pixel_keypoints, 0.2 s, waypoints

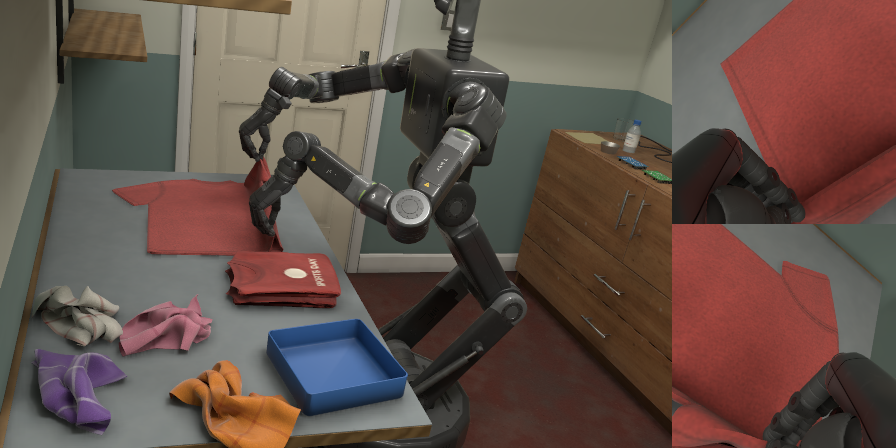R -224 -191 2007, 7 90 44, -97 16 -17, 0, tips 15 39 122, 21 47 125, 5 47 125, -12 47 122, -27 49 109. L -160 8 1728, 12 89 45, 97 -20 15, 0, tips 12 -50 122, 21 -46 124, 2 -52 126, -12 -47 122, -28 -49 109. Base. Camera 784, 13 -91 -40

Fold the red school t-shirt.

R417341502426400502419401502t505532482i497479489m500489493r500500500l500501500 L427439501439504501431507501t508468480i497519490m503514492r500499500l500500500 B500500500
